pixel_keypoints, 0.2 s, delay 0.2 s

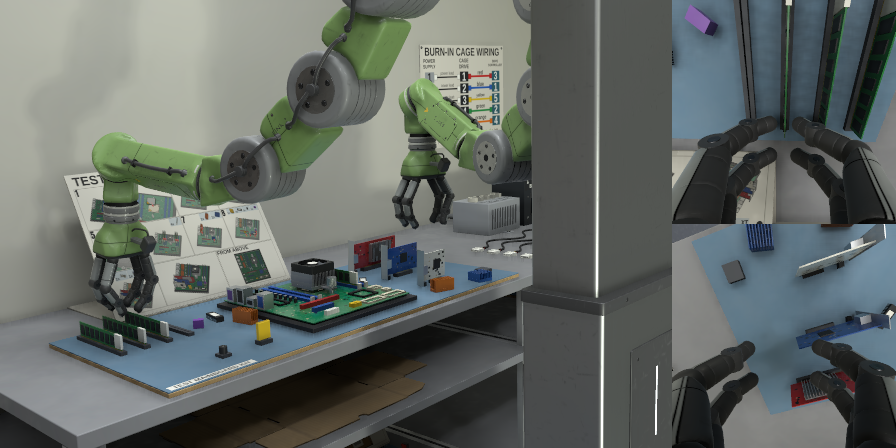R 189 -10 1719, 4 99 16, -87 11 -47, 56, tips 19 -36 146, 18 36 147, -18 36 147, -18 -36 147. L -367 138 1391, -3 97 23, -71 14 -69, 14, tips 18 15 147, 18 -15 146, -18 -15 147, -18 15 147. Base. Camera 1258, -4 -99 -16

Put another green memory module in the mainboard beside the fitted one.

R585409500602489501571495499t500500500i500500500m500500500r500500500 L288525501280628499300621502t500500500i500500500m500499500r500500500 B500500500
